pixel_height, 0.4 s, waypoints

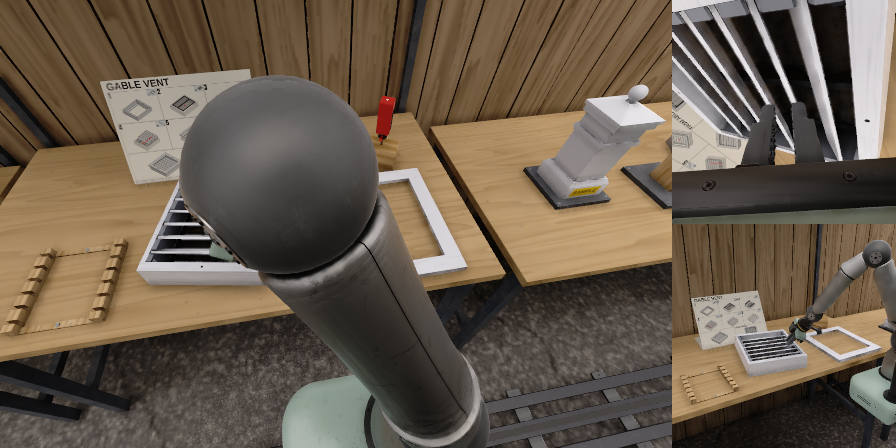R -247 566 421, -35 79 50, -24 44 -86, 13. Base. Camera 695, 0 78 62, 100 0 0

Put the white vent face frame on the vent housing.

R274216139479551513500 B500500500
